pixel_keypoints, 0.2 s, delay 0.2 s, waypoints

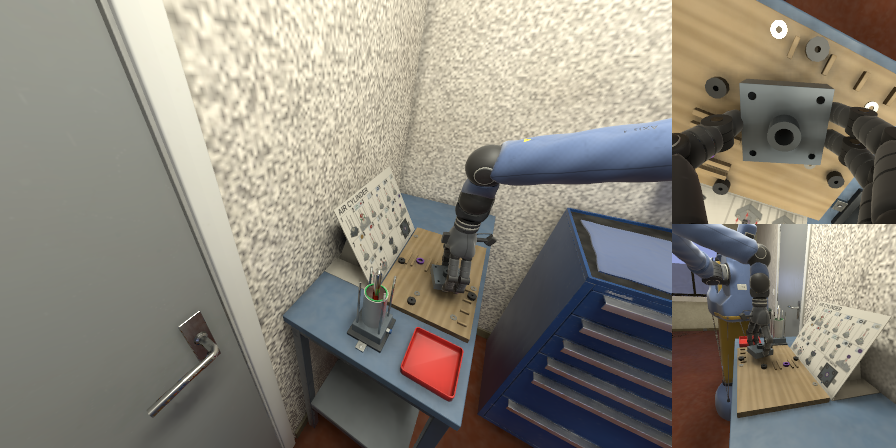R 347 156 744, 1 83 56, -20 55 -81, 78, tips 0 -50 176, 15 50 178, -15 50 178. Base. Camera 619, -1 -83 -56

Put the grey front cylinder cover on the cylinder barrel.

R622511448608546448613575459t500527495i500478497m500478497 B500500500
